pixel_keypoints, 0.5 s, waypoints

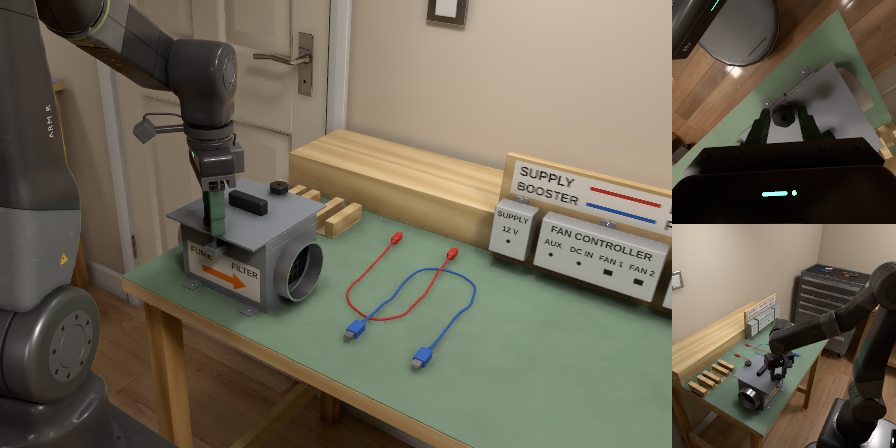R -181 -7 953, -4 88 47, -35 -45 82, 40. Base. Camera 588, 4 -88 -47

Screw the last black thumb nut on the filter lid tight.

R374379500382495520374488481 B500500500
